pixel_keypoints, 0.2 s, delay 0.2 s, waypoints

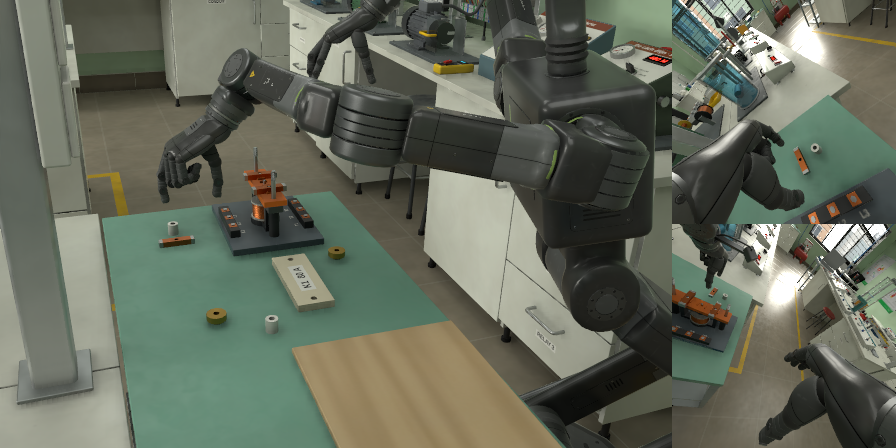R 13 -295 1435, -2 91 42, -100 -2 -1, 96, tips 15 -12 123, 21 106 124, 4 106 125, -13 107 122, -28 104 102. L -245 -53 1203, -2 91 42, 94 -12 31, 48, tips 15 -3 124, 15 -90 126, 7 -44 74, -10 -41 65, -21 -39 59. Base. Camera 556, 2 -91 -42

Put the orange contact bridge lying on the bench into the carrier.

R507189500 L335391505358488504321493505t500500500i500500500m500500499r500501501l500499499 B500500500
